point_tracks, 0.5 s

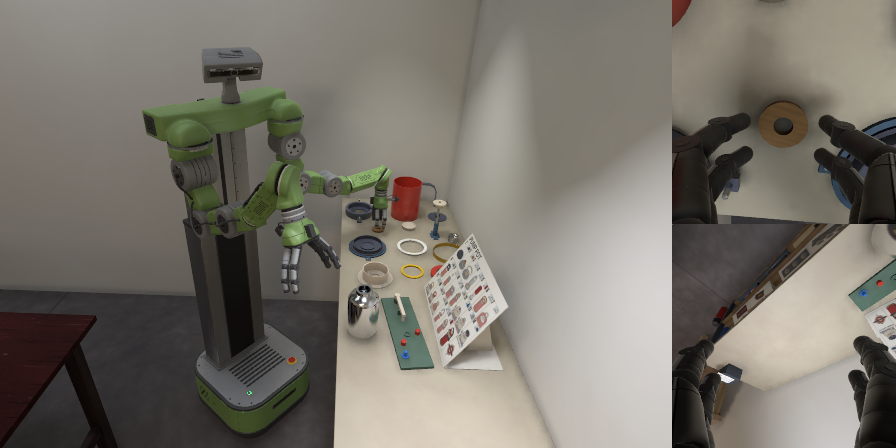R -59 130 1093, 27 94 20, 67 -34 66, 126, tips 18 -74 147, 18 74 147, -18 74 147, -18 -74 147. L 211 -10 2136, -2 87 49, 7 49 -87, 63, tips 18 40 146, 18 -39 147, -18 -39 147, -18 39 146. Base. Camera 1086, 2 -87 -49
0: (297.9, 229.9, 1.068)
1: (290.3, 286.9, 1.044)
2: (331.1, 262.9, 1.141)
3: (0.018, -0.074, 0.147)
4: (0.018, 0.074, 0.147)
5: (-0.018, 0.074, 0.147)
6: (-0.018, -0.074, 0.147)
10: (379.4, 199.2, 2.077)
11: (378.9, 225.1, 2.100)
12: (376.3, 216.9, 2.172)
13: (0.018, 0.040, 0.146)
14: (0.018, -0.039, 0.147)
15: (-0.018, -0.039, 0.147)
16: (-0.018, 0.039, 0.146)
base: (0.000, 0.000, 0.000)

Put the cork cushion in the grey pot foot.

0: (298.0, 229.8, 1.069)
1: (290.4, 286.8, 1.044)
2: (331.2, 262.8, 1.141)
10: (378.6, 205.0, 2.094)
11: (378.2, 230.7, 2.117)
12: (375.5, 222.3, 2.189)
16: (-0.018, 0.039, 0.147)
